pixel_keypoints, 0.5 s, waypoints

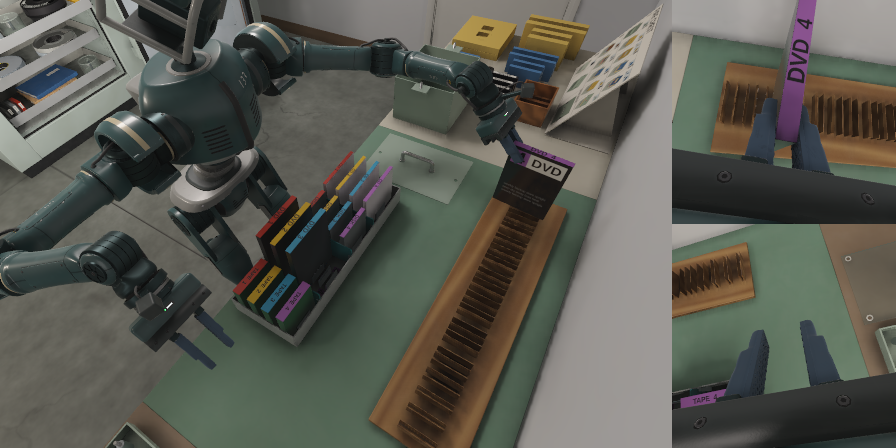R -187 199 619, 63 72 28, -57 68 -47, 30. L 431 -163 928, 61 75 27, -62 66 -44, 14. Base. Camera 892, -7 -60 -79

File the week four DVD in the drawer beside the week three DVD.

R323611500 L630319466646396463652390452 B500500500
